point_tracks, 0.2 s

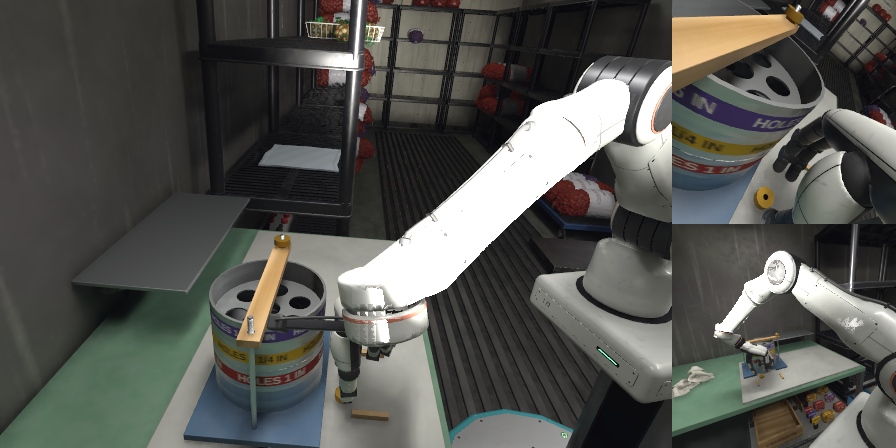R 19 243 663, -6 88 47, 4 -46 88, 47, tips 21 32 177, 34 101 178, 9 100 178, -14 57 94, -31 56 84. Base. Camera 571, 6 -90 -43
0: (352.2, 315.5, 0.608)
1: (346.2, 390.2, 0.634)
2: (346.9, 357.4, 0.693)
3: (0.021, 0.032, 0.177)
4: (0.034, 0.101, 0.178)
5: (0.009, 0.100, 0.178)
6: (-0.014, 0.057, 0.094)
7: (-0.031, 0.056, 0.084)
base: (0.000, 0.000, 0.000)

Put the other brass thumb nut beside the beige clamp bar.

0: (350.4, 318.1, 0.612)
1: (344.3, 393.7, 0.634)
2: (345.4, 361.5, 0.695)
4: (0.033, 0.101, 0.178)
6: (-0.014, 0.057, 0.093)
7: (-0.030, 0.056, 0.084)
